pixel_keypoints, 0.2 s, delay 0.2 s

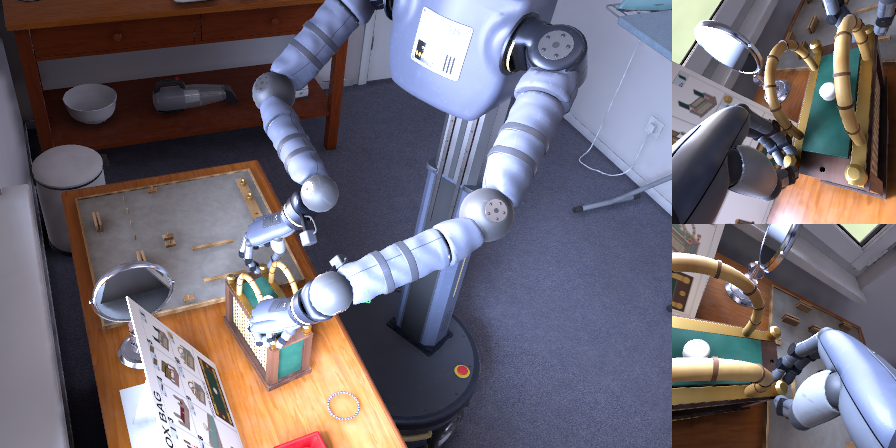R -153 89 1470, -9 74 67, -100 -6 -8, 13, tips 7 32 123, 24 58 124, 6 63 125, -10 43 56, -22 42 51. L -118 220 1325, -9 74 66, 94 29 -20, 8, tips 15 -35 124, 24 -59 126, 6 -57 125, -10 -43 56, -22 -42 51. Base. Camera 1202, 9 -74 -67

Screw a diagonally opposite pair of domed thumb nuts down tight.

R428498500435555506419566494t503498501i500504501m500501500r500498503l500498502 L439608499443674500433669499t498477490i497517493m500507497r500500500l500500500 B500500500
